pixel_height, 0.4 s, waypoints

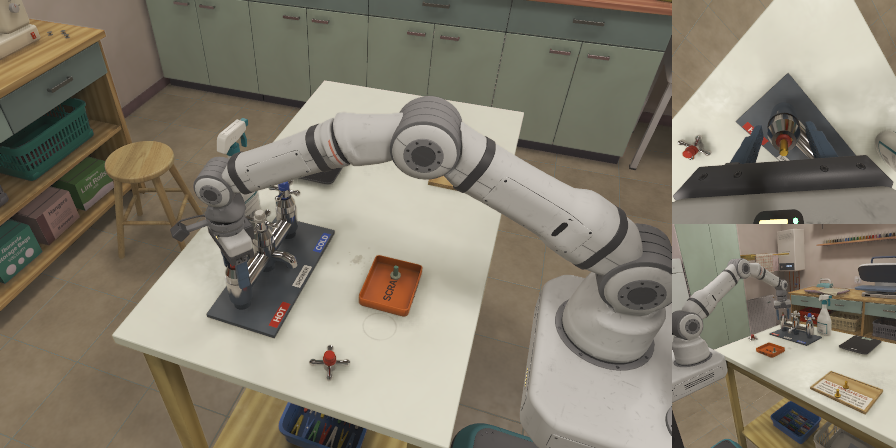R -213 788 755, 0 100 0, -54 0 84, 60. Base. Camera 900, -1 66 75, 100 1 0

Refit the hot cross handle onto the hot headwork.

R236255154500497500500 B500500500
